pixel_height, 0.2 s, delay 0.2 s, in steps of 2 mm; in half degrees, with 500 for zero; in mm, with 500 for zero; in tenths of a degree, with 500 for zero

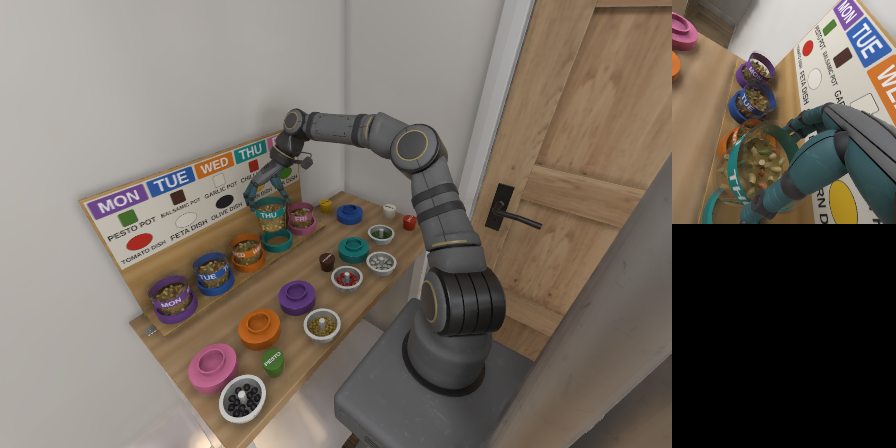R -184 416 683, 0 100 0, -94 0 -35, 80, tips 13 -12 103, 18 81 105, 3 81 105. Base. Camera 1486, -1 58 82, 100 2 0

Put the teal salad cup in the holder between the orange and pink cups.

R272211504500500500484t501518504i499487501m500493500 B500500500
